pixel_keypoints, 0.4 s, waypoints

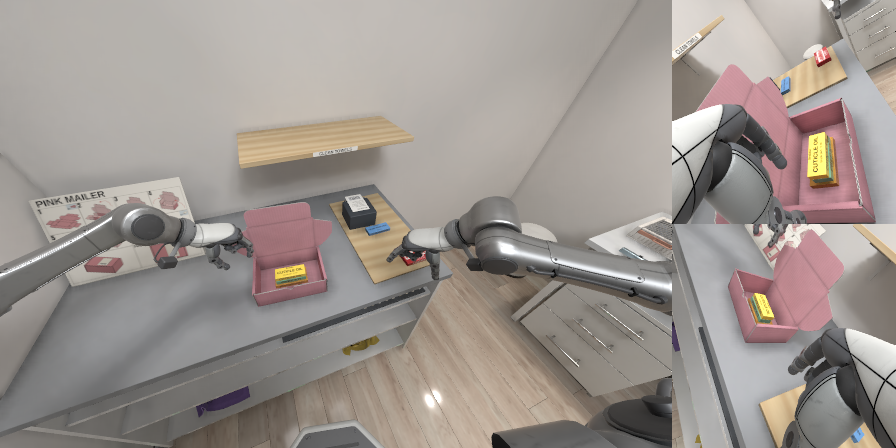R 202 117 598, 0 74 67, -86 -35 38, 73, tips 9 -10 133, 16 112 134, 7 47 80, -11 43 71. L -271 99 618, 6 70 71, -77 48 -41, 30, tips 13 -19 134, 16 -83 135, 6 -47 80, -11 -43 71. Base. Head -7 42. Camera 682, 0 -74 -68

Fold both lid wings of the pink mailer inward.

R580516507582566533552549509t501509501i500489502m500500500r500501500 L380512495393555514407543503t501494500i500507500m500500500r500500501 B500500500 E501500
